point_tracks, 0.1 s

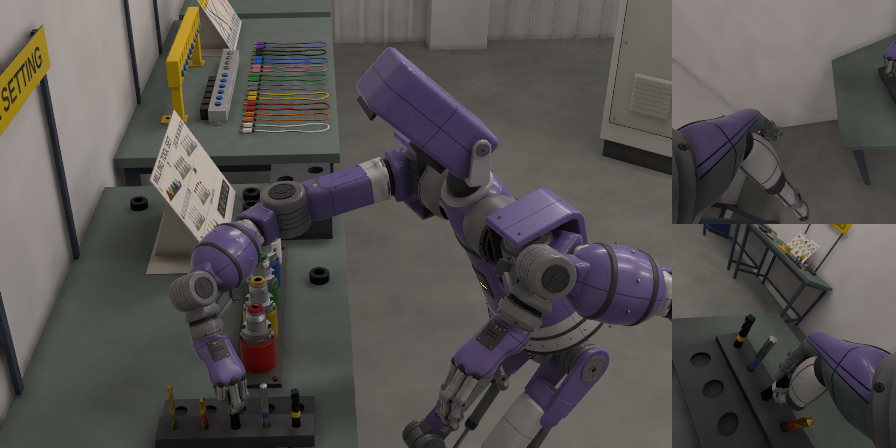R -194 333 1671, 1 86 50, 52 42 -74, 9, tips 16 34 124, 23 59 125, 6 57 125, -10 41 58. L 205 260 1328, 1 86 50, 83 -29 47, 96, tips 15 12 123, 21 -106 124, 4 -106 125, -13 -107 122. Base. Camera 1217, -1 -86 -50
0: (226.9, 349.9, 1.611)
1: (228.4, 396.1, 1.682)
2: (235.1, 405.1, 1.661)
3: (0.016, 0.034, 0.124)
4: (0.023, 0.059, 0.125)
5: (0.006, 0.057, 0.125)
6: (-0.010, 0.041, 0.058)
10: (478.2, 332.6, 1.267)
11: (501.5, 382.8, 1.355)
12: (442.4, 412.2, 1.300)
13: (0.015, 0.012, 0.123)
14: (0.021, -0.106, 0.124)
15: (0.004, -0.106, 0.125)
16: (-0.013, -0.107, 0.122)
base: (0.000, 0.000, 0.000)

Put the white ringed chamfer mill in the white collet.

0: (225.0, 330.3, 1.592)
1: (228.1, 378.9, 1.661)
2: (232.6, 385.0, 1.646)
3: (0.017, 0.049, 0.119)
4: (0.023, 0.052, 0.123)
5: (0.005, 0.050, 0.122)
6: (-0.010, 0.042, 0.056)
10: (478.4, 332.4, 1.268)
11: (501.6, 382.7, 1.355)
12: (442.5, 412.1, 1.300)
